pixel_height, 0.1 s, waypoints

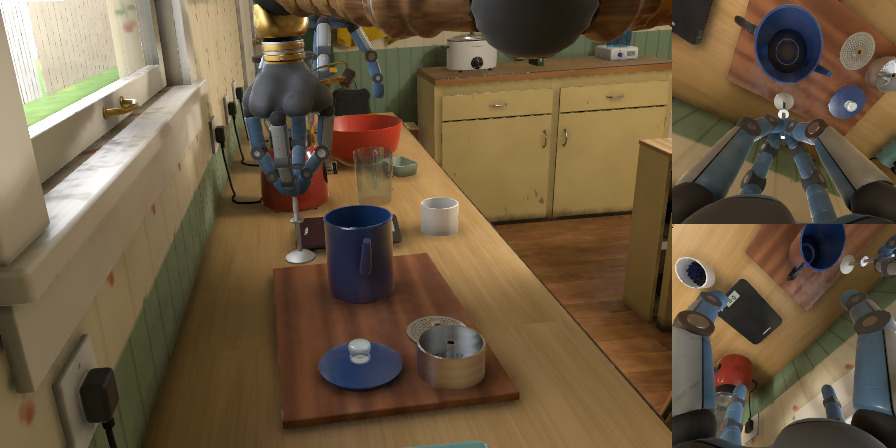R -40 170 1192, -10 99 -12, -99 -11 -7, 195, tips 0 -110 179, 109 0 179, 0 109 179, -109 0 179. L -80 273 925, 0 100 1, 98 0 -18, 3, tips 0 9 180, 11 0 179, 0 -13 180, -11 0 179. Camera 504, -2 35 94, 100 6 0

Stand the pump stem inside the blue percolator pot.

R319086333500500500500 L307139291499500500498t500491495i490500494m500513493r511500494
